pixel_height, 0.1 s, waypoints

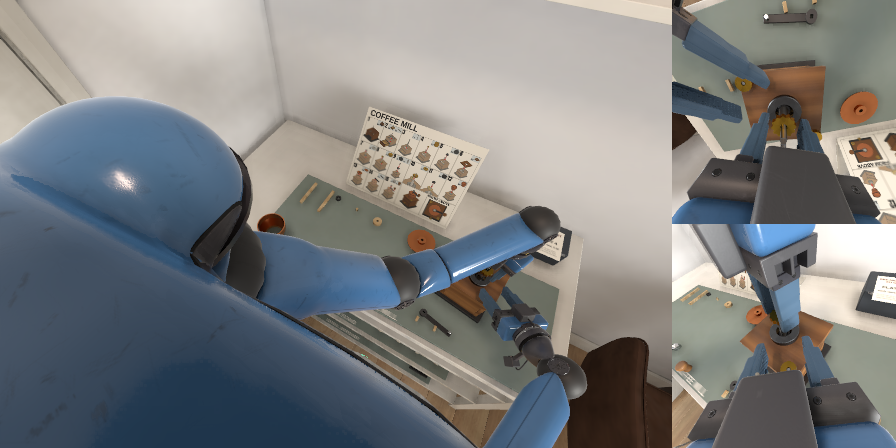R 412 720 248, -8 47 88, 100 0 8, 50. L 407 708 313, 0 100 0, -57 0 82, 42. Base. Camera 882, 0 84 54, 100 0 0

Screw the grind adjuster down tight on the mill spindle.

R494293162500500499500 L487268176500498500500 B500500500
